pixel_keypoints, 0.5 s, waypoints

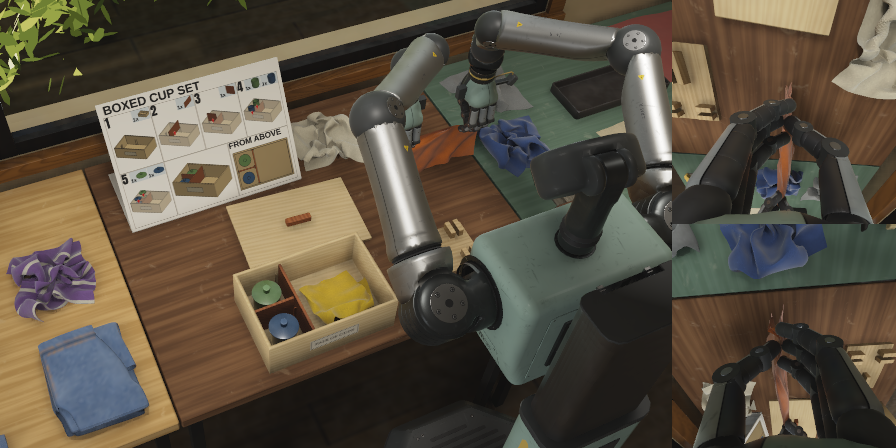R 317 -235 2011, -4 64 77, 43 70 -56, 0, tips 0 -13 144, 23 0 145, 0 5 147, -23 -3 145. L 142 -179 1950, -4 63 77, -42 -71 56, 0, tips 0 9 146, 23 4 145, 0 -7 149, -23 2 145. Base. Camera 1554, 5 -62 -78

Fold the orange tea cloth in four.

R642302503632357502635362504t500505498i500501500m500494497r500500500 L567335503559388503564396503t500490496i500500500m500510496r500500500 B500500500
